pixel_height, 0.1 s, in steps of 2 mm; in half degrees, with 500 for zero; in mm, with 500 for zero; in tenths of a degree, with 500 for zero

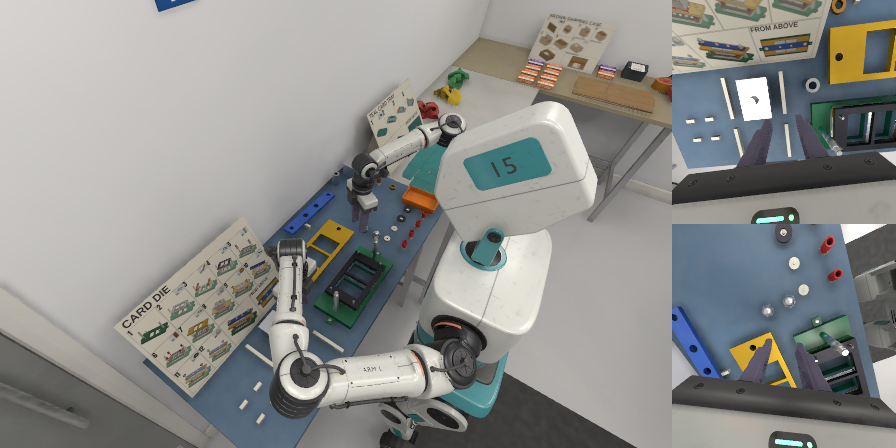R 95 904 797, 0 100 -1, 42 -1 -91, 44. L -92 892 468, 0 100 -1, 52 1 86, 44. Base. Camera 1896, 1 75 66, 100 -2 0

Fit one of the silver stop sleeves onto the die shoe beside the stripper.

R361210499501460500500 L297291494501500501500 B500500500
